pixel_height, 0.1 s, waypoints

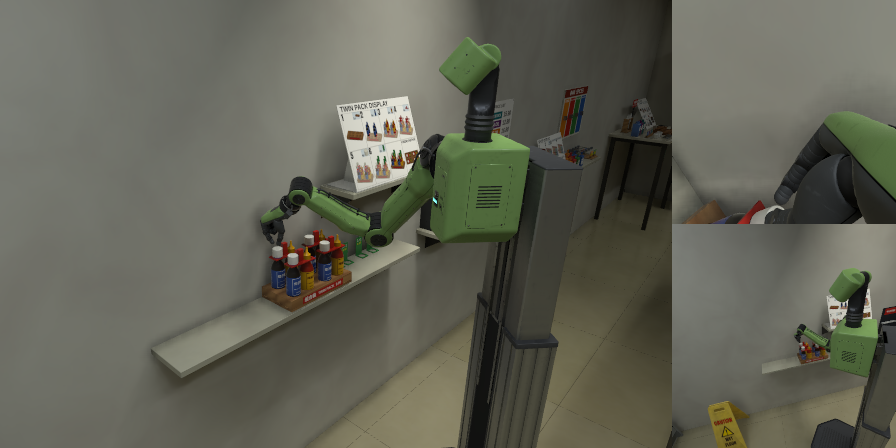R -188 624 1469, 7 98 19, -91 -2 40, 1, tips 16 35 125, 16 58 125, 6 44 74, -10 40 66. Base. Camera 844, 1 36 93, 100 -2 0

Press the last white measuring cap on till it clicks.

R276238216504504500501t501500500i500501500m500500499r500500500 B500500500
